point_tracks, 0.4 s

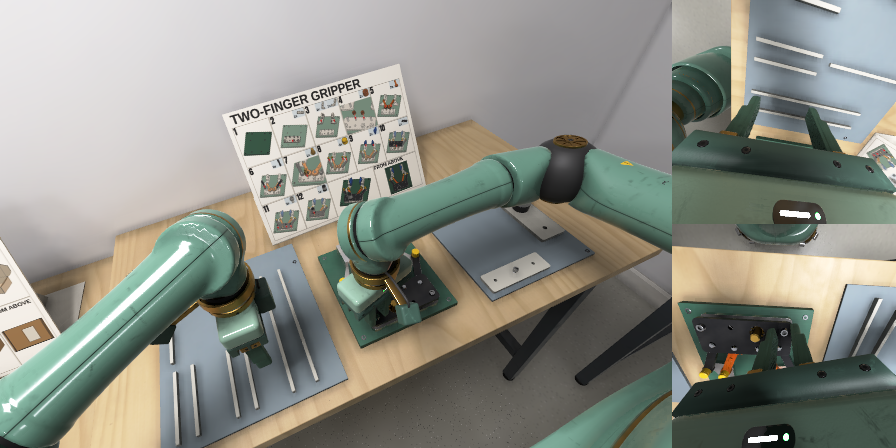R 70 153 552, 11 70 71, -78 50 -38, 20. L -119 171 487, 10 69 72, -38 -64 67, 64. Base. Camera 556, -10 -69 -72
0: (374.0, 271.1, 0.467)
1: (383.8, 305.4, 0.559)
2: (367.0, 319.4, 0.544)
10: (230.2, 294.2, 0.400)
11: (250.6, 313.1, 0.515)
12: (262.8, 362.0, 0.459)
base: (0.000, 0.000, 0.000)

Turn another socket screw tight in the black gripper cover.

0: (373.5, 272.1, 0.466)
1: (373.8, 302.4, 0.566)
2: (377.2, 323.3, 0.538)
10: (230.4, 294.1, 0.400)
11: (250.8, 313.1, 0.515)
12: (263.0, 361.9, 0.459)
